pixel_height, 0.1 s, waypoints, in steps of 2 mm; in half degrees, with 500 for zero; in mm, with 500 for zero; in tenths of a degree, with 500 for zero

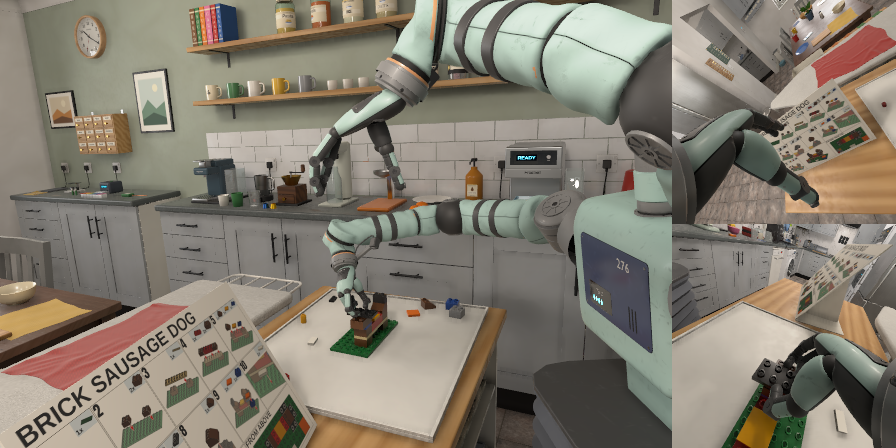R 37 445 1018, 44 88 -19, -47 5 -88, 17, tips 14 18 90, 14 58 91, 5 37 56. L 25 85 591, 0 100 0, 100 0 -3, 81, tips 13 10 103, 18 -89 104, 3 -90 105. Base. Camera 1385, -1 22 98, 100 6 0

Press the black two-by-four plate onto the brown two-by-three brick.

R362313470500500501498t500501499i500497499m500500500 L358184650500500500500 B500500500
